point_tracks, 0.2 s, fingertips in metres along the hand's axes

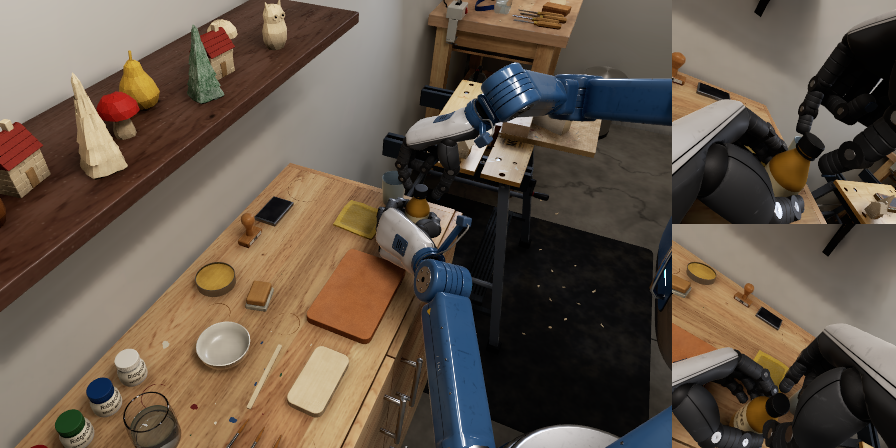R 188 -81 1126, -3 76 65, -87 -34 35, 25, tips 21 34 176, 21 99 178, 9 62 106, -14 57 94, -31 55 85. L 187 -26 1183, 41 -29 87, 88 36 -29, 42, tips 21 -36 176, 30 -98 178, 5 -100 178, -18 -100 172, -39 -99 155. Camera 835, 0 -75 -66
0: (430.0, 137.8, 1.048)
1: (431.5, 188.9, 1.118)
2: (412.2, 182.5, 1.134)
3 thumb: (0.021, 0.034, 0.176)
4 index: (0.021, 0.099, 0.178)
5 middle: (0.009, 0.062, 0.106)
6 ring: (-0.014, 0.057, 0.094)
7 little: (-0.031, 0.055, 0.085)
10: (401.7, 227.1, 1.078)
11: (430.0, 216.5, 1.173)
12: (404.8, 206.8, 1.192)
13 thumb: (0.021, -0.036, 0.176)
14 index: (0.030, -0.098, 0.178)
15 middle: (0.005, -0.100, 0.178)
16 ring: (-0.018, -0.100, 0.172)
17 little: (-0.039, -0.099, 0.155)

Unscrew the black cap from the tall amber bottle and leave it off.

0: (429.5, 138.5, 1.049)
1: (429.8, 189.1, 1.120)
2: (412.9, 183.4, 1.134)
3 thumb: (0.021, 0.034, 0.177)
4 index: (0.021, 0.099, 0.179)
5 middle: (0.008, 0.062, 0.106)
6 ring: (-0.014, 0.057, 0.093)
7 little: (-0.030, 0.055, 0.085)
10: (401.8, 227.2, 1.078)
11: (426.9, 215.3, 1.176)
12: (407.9, 208.0, 1.189)
13 thumb: (0.022, -0.082, 0.158)
14 index: (0.028, -0.071, 0.169)
15 middle: (0.006, -0.086, 0.173)
16 ring: (-0.017, -0.092, 0.171)
17 little: (-0.039, -0.098, 0.155)
